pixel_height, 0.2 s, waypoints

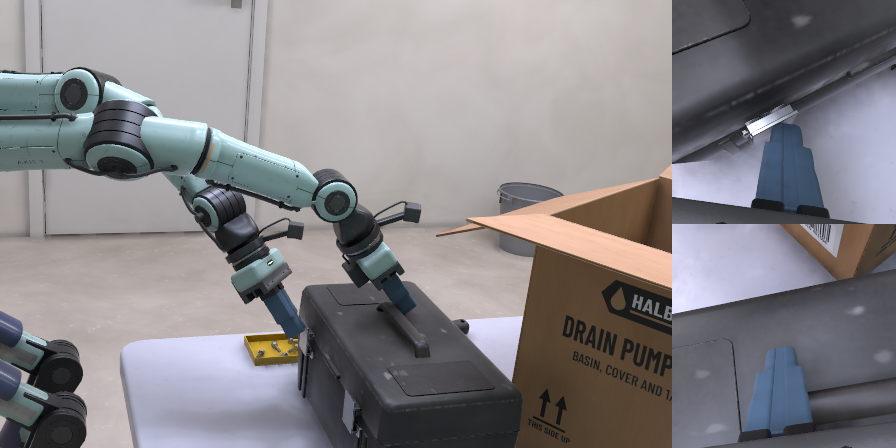R 156 536 1227, 59 79 17, 29 0 -96, 0. L -13 594 1230, 59 78 -22, -34 -1 -94, 0. Camera 734, 3 32 95, 100 -9 0

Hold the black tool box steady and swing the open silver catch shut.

R403309187499500505500 L291327139500499498500
